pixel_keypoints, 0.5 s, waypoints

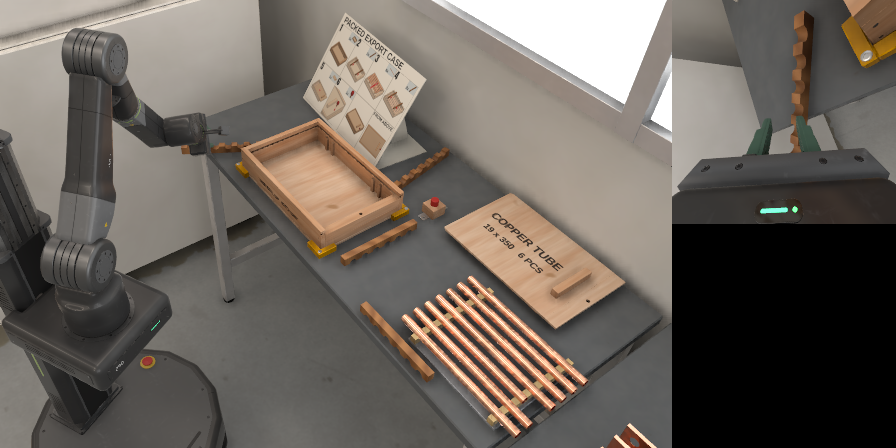R -368 -248 1887, 9 -4 99, 15 99 3, 34. Base. Camera 1225, 3 -71 -70

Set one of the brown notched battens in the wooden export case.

R357345505373355506375381497 B500500500
